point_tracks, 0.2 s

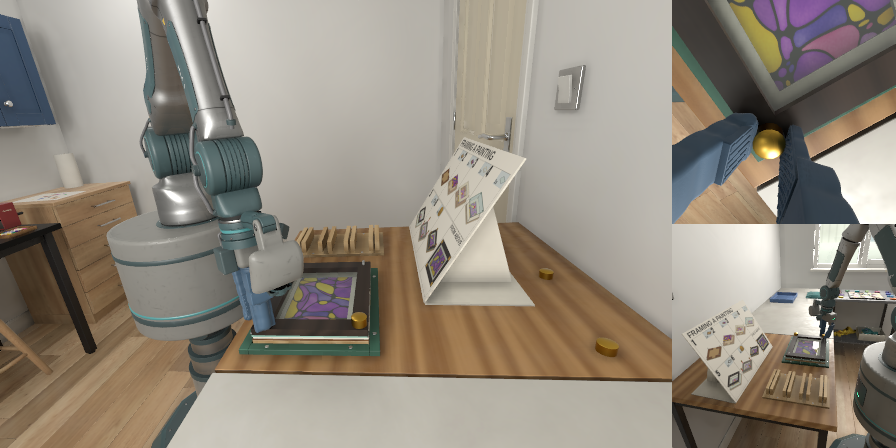R -118 155 515, 14 96 25, 60 12 -79, 23. Base. Camera 352, -8 -94 -32
0: (246.5, 249.4, 0.485)
1: (256.4, 314.6, 0.533)
2: (267.6, 324.4, 0.498)
base: (0.000, 0.000, 0.000)

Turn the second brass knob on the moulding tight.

0: (246.9, 248.9, 0.485)
1: (259.3, 316.9, 0.523)
2: (258.5, 323.2, 0.504)
